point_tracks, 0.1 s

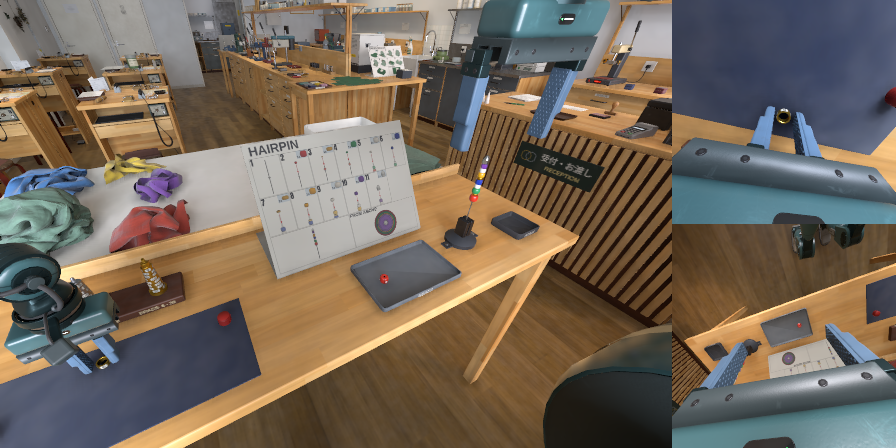R 195 -107 328, 0 81 59, -93 21 -29, 110. L -397 227 472, -1 81 59, -87 29 -41, 27. Base. Camera 476, 0 -81 -59
0: (547.2, 0.1, 0.258)
1: (541.6, 125.0, 0.347)
2: (456.9, 137.9, 0.309)
10: (58.3, 314.2, 0.402)
11: (82.0, 364.9, 0.463)
12: (115.6, 351.5, 0.482)
base: (0.000, 0.000, 0.000)

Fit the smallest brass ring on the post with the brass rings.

10: (58.3, 314.2, 0.402)
11: (87.2, 362.8, 0.466)
12: (110.7, 353.4, 0.479)
